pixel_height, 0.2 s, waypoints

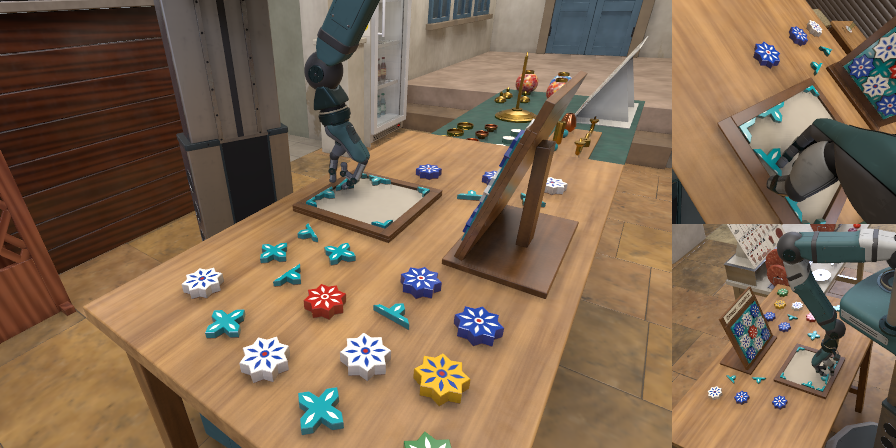R -4 362 837, -37 91 16, 84 41 -36, 7, tips 15 31 125, 15 62 125, 7 44 75. Base. Camera 392, -2 49 87, 100 4 0

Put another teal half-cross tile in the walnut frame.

R337179030501506499499t500500500i500500500 B500500500
